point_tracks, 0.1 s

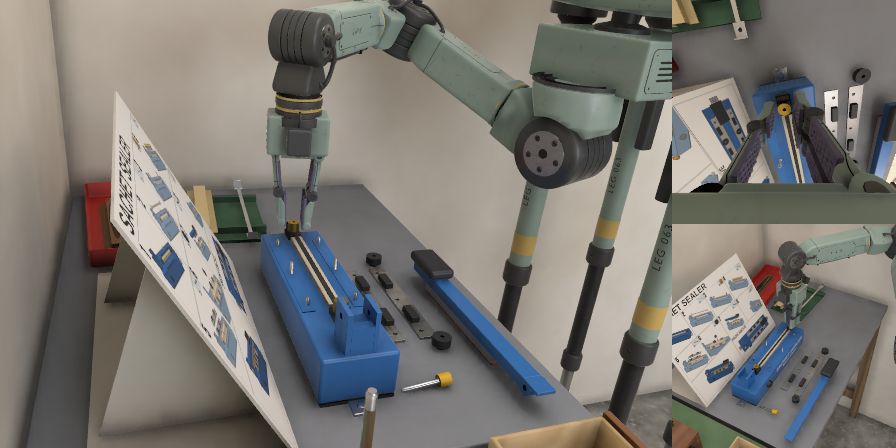R -61 -16 887, -7 91 40, 99 2 13, 22. Base. Camera 1201, 7 -91 -40
0: (296.6, 131.4, 0.839)
1: (278.5, 211.4, 0.884)
2: (307.1, 212.0, 0.890)
base: (0.000, 0.000, 0.000)

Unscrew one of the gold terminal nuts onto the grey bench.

0: (296.6, 131.4, 0.839)
1: (283.1, 213.3, 0.879)
2: (302.4, 210.2, 0.895)
